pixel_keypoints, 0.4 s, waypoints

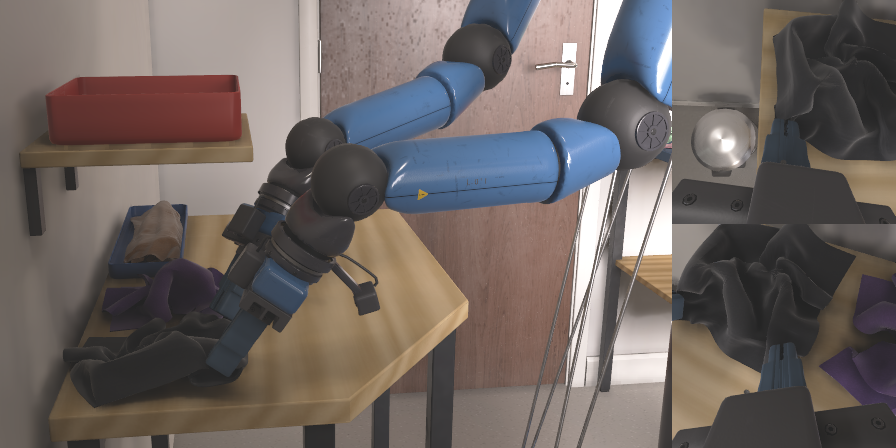R -131 97 1003, -47 86 -19, -65 -20 73, 2. L -114 137 862, -57 79 22, 1 -26 96, 2. Base. Camera 402, 0 -96 -27

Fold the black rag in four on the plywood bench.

R468473501424606501414599501 L489545475427680480424690485 B500500500
